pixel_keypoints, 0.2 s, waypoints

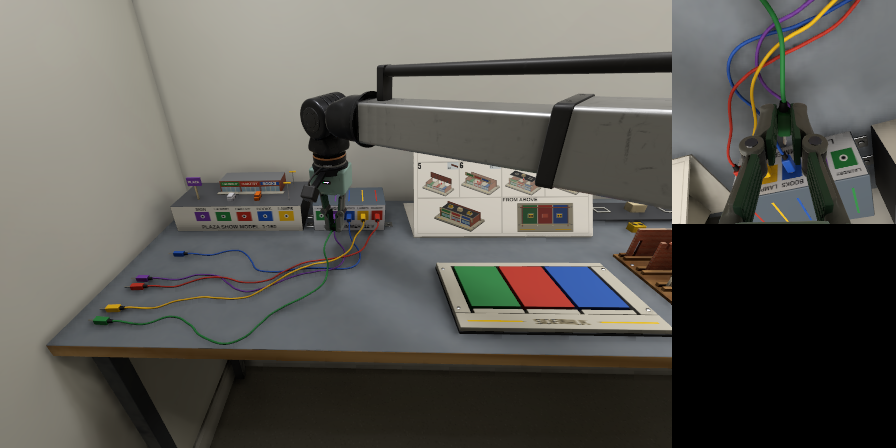R -3 -2 682, 6 83 55, -94 -14 32, 11. Base. Camera 421, -3 -87 -49

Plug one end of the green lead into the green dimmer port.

R483414560491487561482487550 B500500500
